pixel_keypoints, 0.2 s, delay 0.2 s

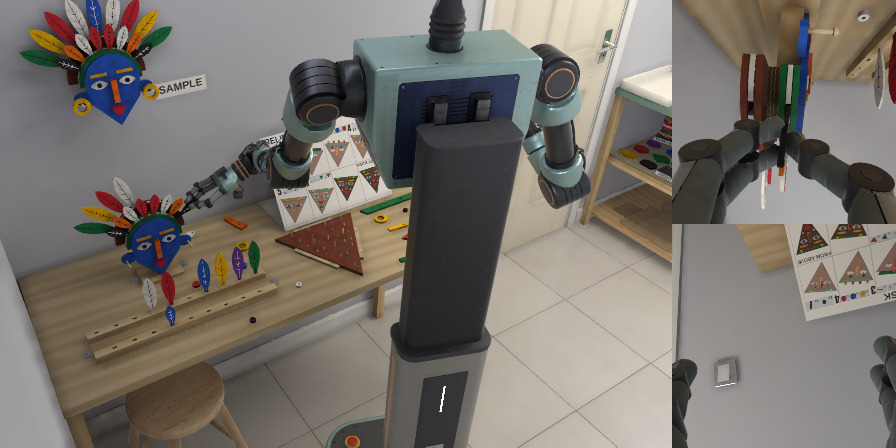R 330 -359 1795, -36 7 93, -92 11 -37, 126, tips 0 -75 146, 12 74 147, -12 74 147. L -401 -57 1766, -81 58 -8, 46 55 -70, 0, tips 0 8 145, 12 -7 146, -12 -8 146. Base. Camera 1979, 1 -81 -58

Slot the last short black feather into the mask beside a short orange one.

Ri500500500m500500500 L391433500t500480489i500516492m500515492 B500500500
